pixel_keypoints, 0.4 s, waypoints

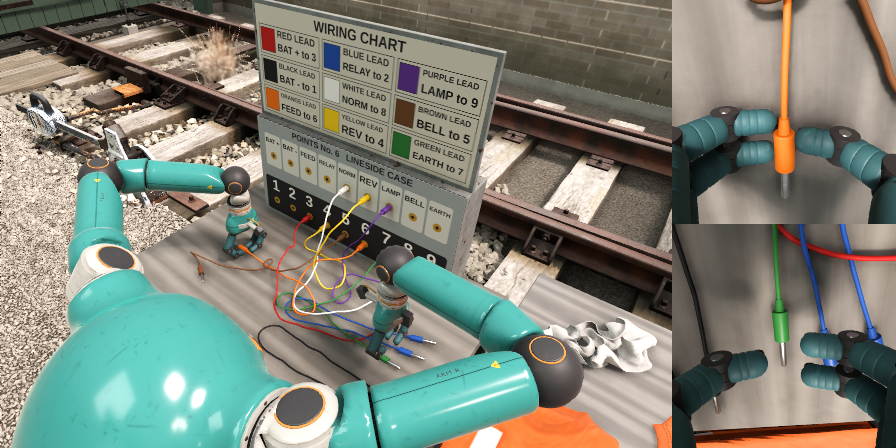R 107 258 981, 0 78 62, 63 -48 61, 21, tips 0 -19 130, 12 18 131, -12 19 130. L -248 79 1285, -1 79 61, -71 43 -56, 12, tips 0 15 129, 12 -13 130, -12 -13 130. Base. Camera 1705, 1 -79 -62

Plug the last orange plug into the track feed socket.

R554624500545688502554673498t500500500i500501500m500500501 L405491501407544504413539499t500492495i500508496m500508496 B500500500
